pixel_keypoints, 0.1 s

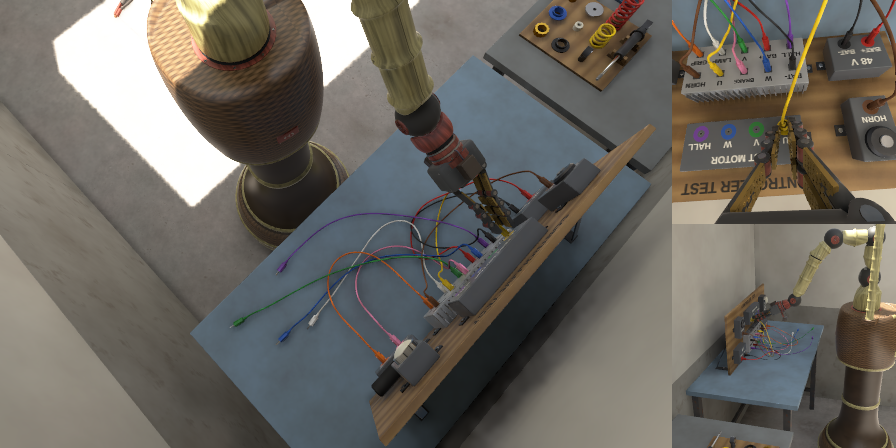R 326 -4 801, 64 71 29, 71 -69 13, 11. Base. Camera 1046, -4 -27 -96

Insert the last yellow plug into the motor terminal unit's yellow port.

R633434492662506491669496489 B500500500
